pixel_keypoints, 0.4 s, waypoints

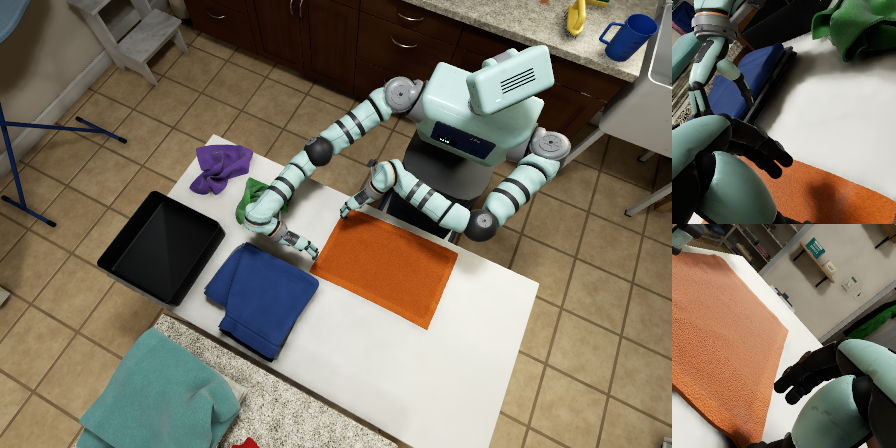R -89 88 1192, 26 50 83, 84 31 -45, 44, tips 13 11 104, 18 68 105, 3 68 105. L 53 -44 1242, -10 37 92, 83 -48 28, 50, tips 13 -8 104, 18 -70 105, 3 -70 105. Base. Camera 2014, 1 -37 -93

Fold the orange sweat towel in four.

R460509462462529469481542469t500500500i500500500m500500500 L524453487529471487510484489t500500500i500500500m500500500 B500500500
